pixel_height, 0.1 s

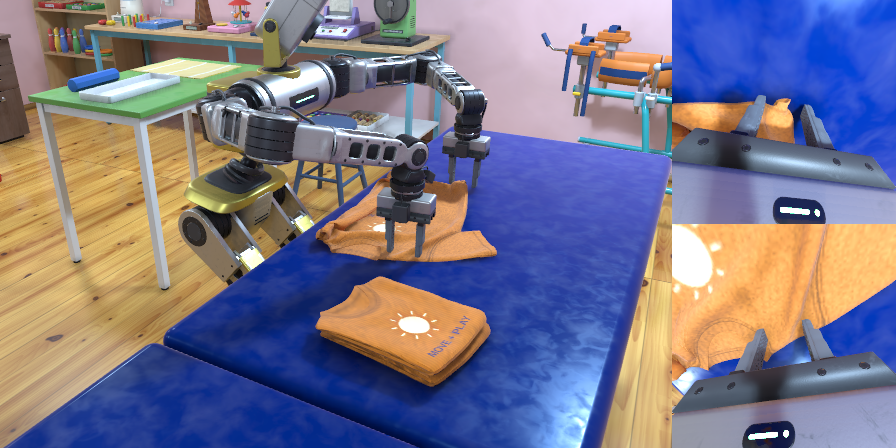R 135 596 1132, 0 100 0, 92 0 -39, 50. L 326 594 1504, 0 100 0, 88 0 -47, 50. Base. Camera 615, -1 43 90, 100 1 0

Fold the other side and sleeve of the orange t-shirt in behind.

R403249014 L462181016500500500500 B500500500
